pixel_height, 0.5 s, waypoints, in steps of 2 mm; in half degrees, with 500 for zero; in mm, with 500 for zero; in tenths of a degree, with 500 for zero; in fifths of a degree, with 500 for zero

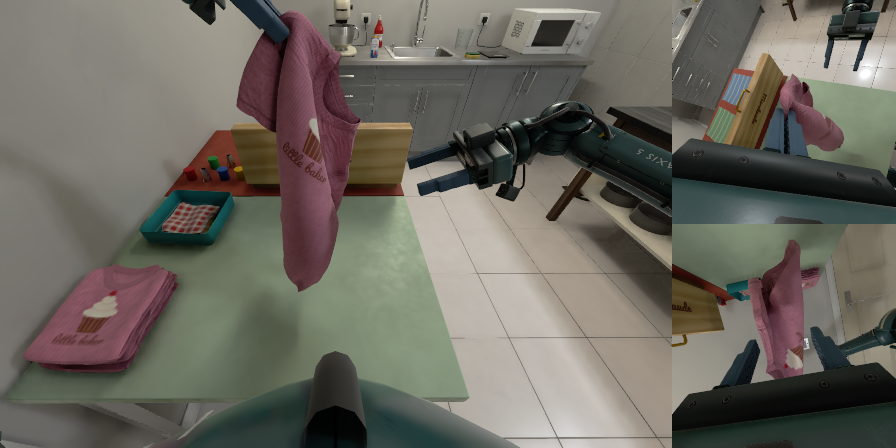R 144 241 383, -93 38 0, 0 1 -100, 69. L -72 39 392, 52 67 53, 17 53 -83, 3. Base. Head 0 43. Camera 1347, 0 68 73, 100 0 0

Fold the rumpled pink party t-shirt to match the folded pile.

R398169549500500506497 L275024654500500500499
